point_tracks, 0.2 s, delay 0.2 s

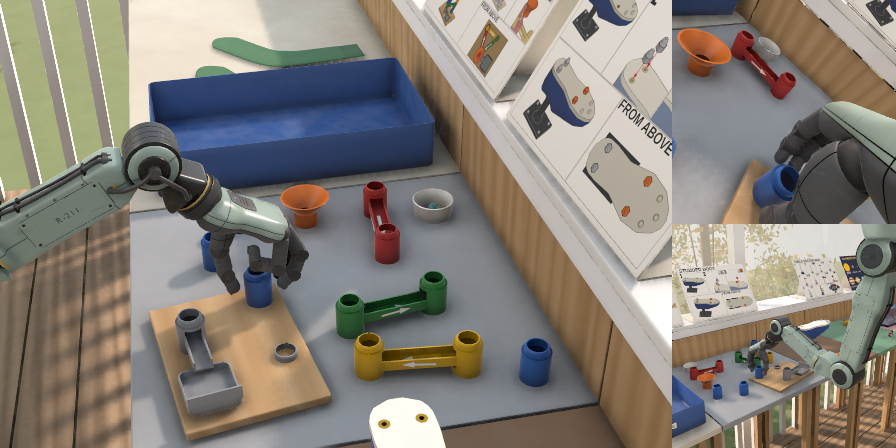R -113 77 1347, 3 84 53, 96 -18 23, 51, tips 19 21 149, 31 91 150, 8 91 150, -13 50 73. Base. Camera 857, -3 -84 -55
0: (249.5, 205.2, 1.283)
1: (231.8, 281.4, 1.338)
2: (280.2, 271.8, 1.355)
3: (0.019, 0.021, 0.149)
4: (0.031, 0.091, 0.150)
5: (0.008, 0.091, 0.150)
6: (-0.013, 0.050, 0.073)
base: (0.000, 0.000, 0.000)

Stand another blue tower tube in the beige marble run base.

0: (248.1, 192.2, 1.271)
1: (227.8, 270.2, 1.326)
2: (282.0, 259.5, 1.344)
3: (0.019, 0.017, 0.149)
4: (0.031, 0.094, 0.150)
5: (0.008, 0.095, 0.150)
6: (-0.014, 0.049, 0.079)
